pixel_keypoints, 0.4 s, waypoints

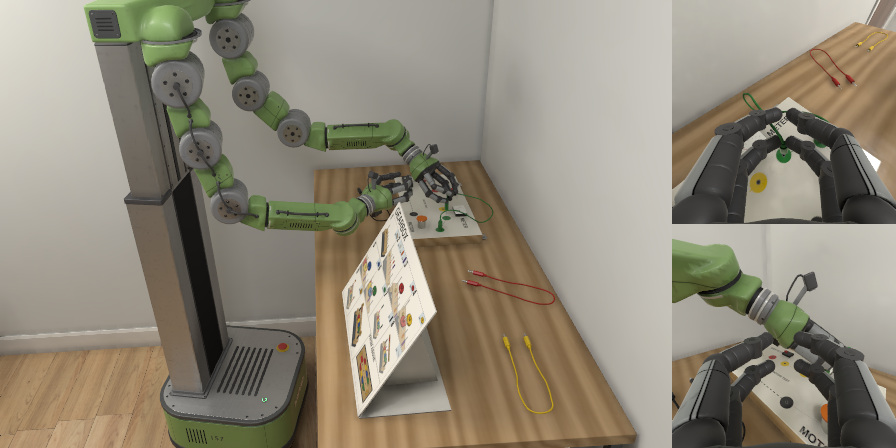R 196 -123 1786, 71 -43 56, 70 31 -65, 22, tips 18 -19 147, 18 19 147, -18 19 146, -18 -19 146. L 336 -87 1801, 63 74 -23, -70 41 -58, 3, tips 18 9 147, 18 -10 147, -18 -10 147, -18 10 146. Base. Camera 980, -5 -86 -51

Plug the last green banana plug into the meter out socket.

R538461500559433501571440498i500501500m500499500r500500501 L585419503608465502614460505t500500500i500500500m500504498r500497500 B499500500
